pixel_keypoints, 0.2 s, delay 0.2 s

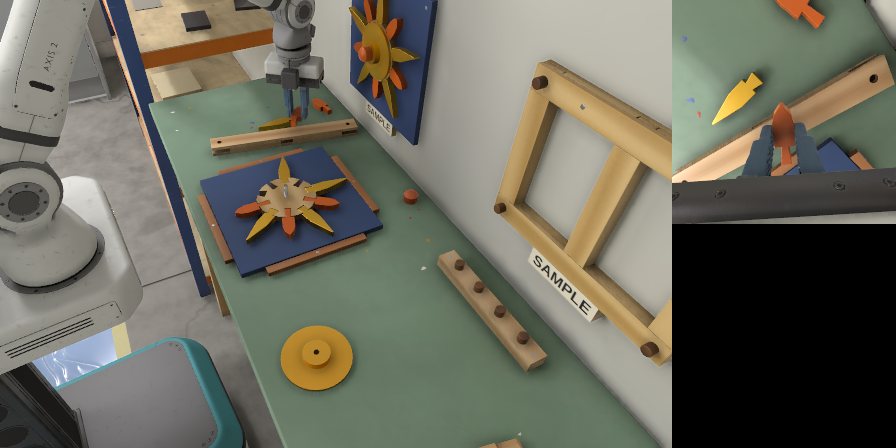R -83 -243 1065, 0 71 70, 98 15 -15, 21. Camera 639, 0 -71 -70

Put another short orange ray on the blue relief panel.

R463296414461376420470379420
